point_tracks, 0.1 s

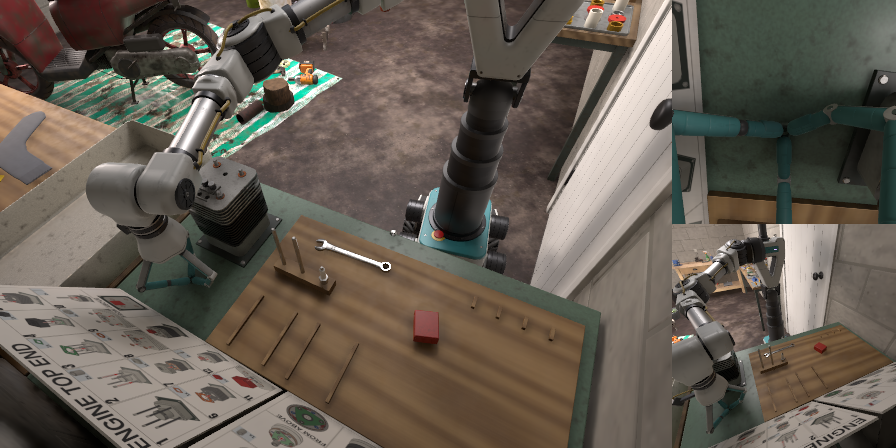R -297 130 780, 7 62 78, 78 -52 34, 7, tips 0 -8 166, 9 5 167, -9 5 167. Base. Camera 662, -7 -62 -78
0: (171.1, 252.4, 0.687)
1: (189.1, 287.8, 0.776)
2: (200.6, 280.6, 0.785)
3: (0.000, -0.008, 0.166)
4: (0.009, 0.005, 0.167)
5: (-0.009, 0.005, 0.167)
base: (0.000, 0.000, 0.000)

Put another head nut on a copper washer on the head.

0: (170.9, 251.8, 0.686)
1: (190.4, 286.4, 0.776)
2: (199.0, 280.9, 0.783)
3: (0.000, -0.006, 0.166)
4: (0.006, 0.004, 0.165)
5: (-0.005, 0.004, 0.165)
